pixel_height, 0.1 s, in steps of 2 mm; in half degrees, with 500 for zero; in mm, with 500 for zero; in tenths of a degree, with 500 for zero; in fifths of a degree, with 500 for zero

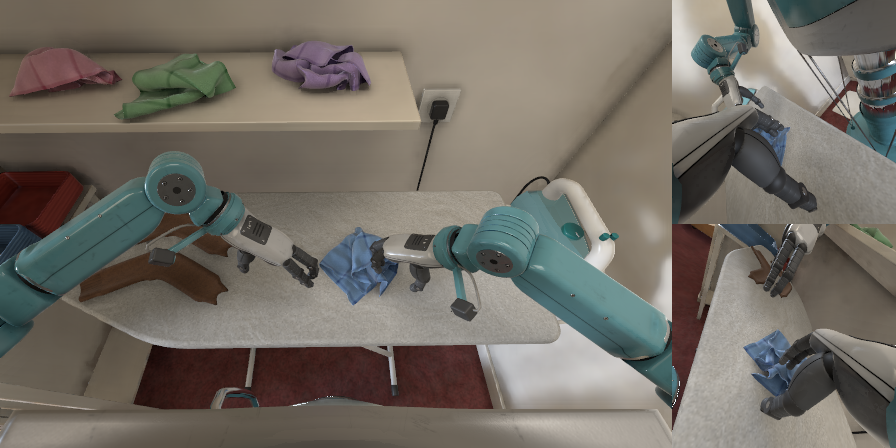R 113 511 247, 0 100 0, -82 0 57, 58, tips 15 9 124, 21 81 126, 4 84 125. L -103 474 233, 0 100 0, -98 0 18, 96, tips 15 12 123, 21 -106 124, 4 -106 125. Base. Head 0 54. Camera 1457, 0 81 58, 100 0 0

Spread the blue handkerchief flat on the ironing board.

R394275472500499500479t500511500i500488500m500488500 Lt500500500i501499500m500500500
